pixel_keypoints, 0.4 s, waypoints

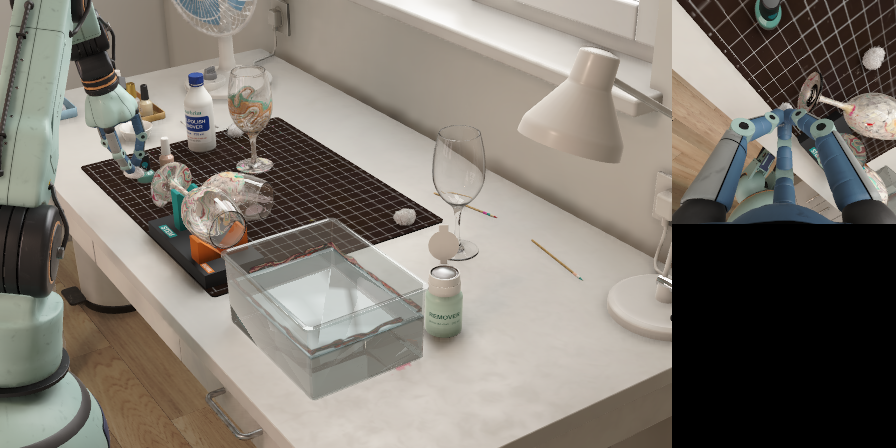R -373 -112 1930, 21 82 53, 83 14 -54, 0, tips 0 -7 148, 6 3 148, -9 6 149. Base. Camera 878, -3 -89 -46

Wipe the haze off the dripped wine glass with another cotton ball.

R254289446274382446281385445t500509495i489494494m511493494 B500500500
